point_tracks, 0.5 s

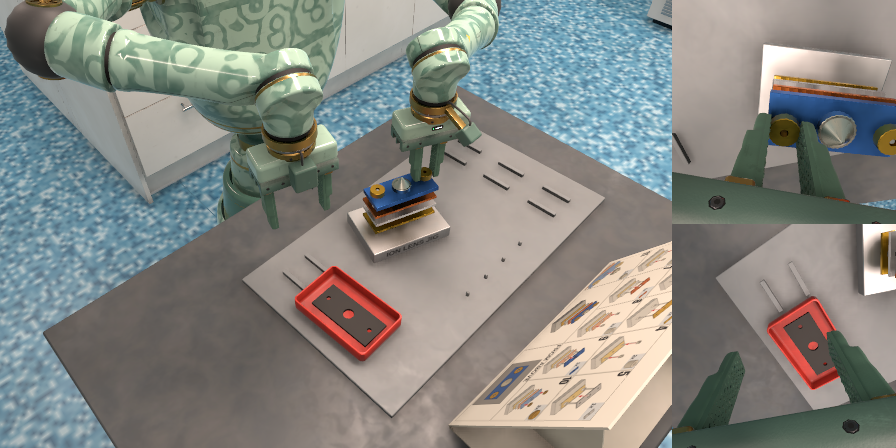R -53 -21 825, 3 67 74, 90 -34 27, 70. L 148 -89 955, 3 67 74, -95 25 -18, 23. Base. Camera 1668, -2 -67 -74
0: (290.3, 144.2, 0.736)
1: (268.8, 219.1, 0.813)
2: (326.1, 198.1, 0.837)
10: (430.7, 110.3, 0.866)
11: (412.0, 172.2, 0.951)
12: (435.8, 166.3, 0.959)
base: (0.000, 0.000, 0.000)

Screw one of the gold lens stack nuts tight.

0: (290.5, 144.2, 0.736)
1: (269.0, 219.1, 0.813)
2: (326.2, 198.1, 0.837)
10: (430.2, 110.8, 0.866)
11: (406.6, 171.3, 0.954)
12: (440.7, 167.6, 0.957)
